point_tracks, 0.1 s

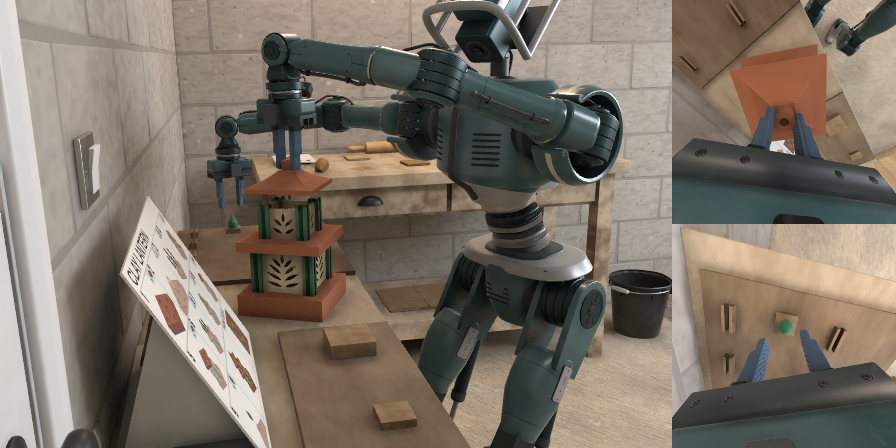R -291 -60 1837, 1 97 25, 82 -15 55, 44. L -91 -117 1268, 3 97 25, 78 13 -61, 26. Base. Camera 479, -3 -97 -24
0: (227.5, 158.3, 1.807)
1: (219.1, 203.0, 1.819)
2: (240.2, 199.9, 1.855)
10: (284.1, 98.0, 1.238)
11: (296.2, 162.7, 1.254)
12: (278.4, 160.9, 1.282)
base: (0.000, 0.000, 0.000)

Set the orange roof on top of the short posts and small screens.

0: (227.9, 160.7, 1.808)
1: (219.3, 205.3, 1.820)
2: (240.5, 202.2, 1.855)
10: (284.3, 97.6, 1.238)
11: (294.4, 162.1, 1.257)
12: (280.5, 160.7, 1.279)
